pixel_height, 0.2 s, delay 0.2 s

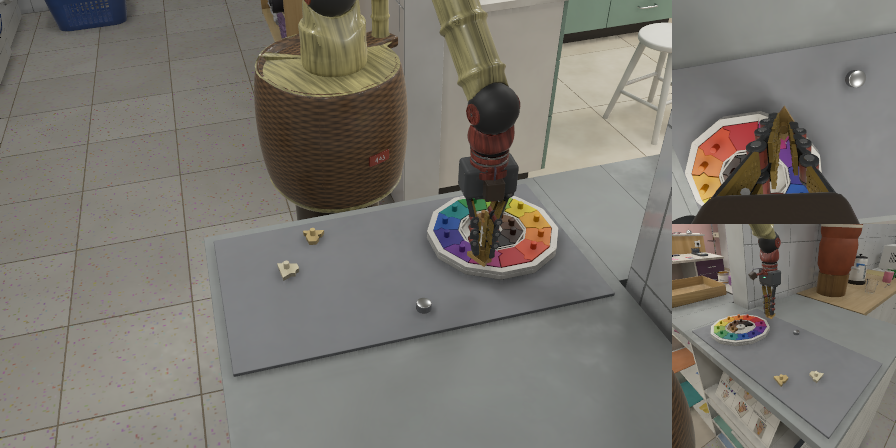R 221 825 1005, 0 100 -1, -99 0 -12, 10. Base. Camera 922, -3 60 80, 100 6 0

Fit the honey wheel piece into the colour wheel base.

R478215098501577500496 B500500500
